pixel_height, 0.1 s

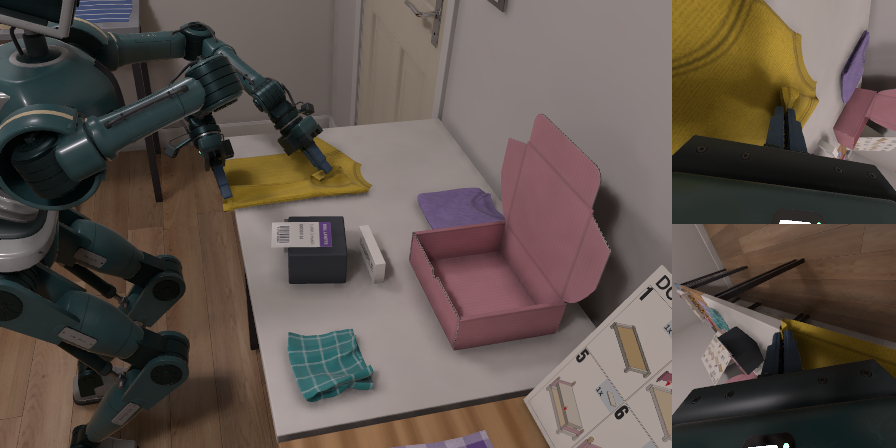R -216 806 1138, 37 67 -65, -16 73 67, 3. L -1 805 1249, 63 70 -33, 50 -69 -51, 3. Base. Camera 830, 2 61 79, 100 -3 0

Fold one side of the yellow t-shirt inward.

R225193025500500500515 L324168025500500500516 B500500500
